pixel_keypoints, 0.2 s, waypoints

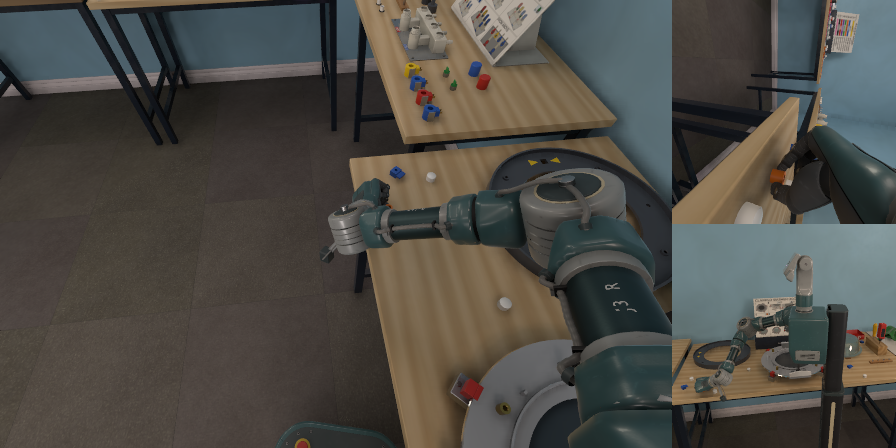R 121 -38 785, 72 12 68, -37 -76 53, 5, tips 14 32 125, 16 59 126, 6 44 69, -10 40 60, -21 40 55. Base. Camera 1440, 0 -57 -82

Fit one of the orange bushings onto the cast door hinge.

R515462500551479503548471498t501512497i501490497m500500498r500500498l500500499 B500500500
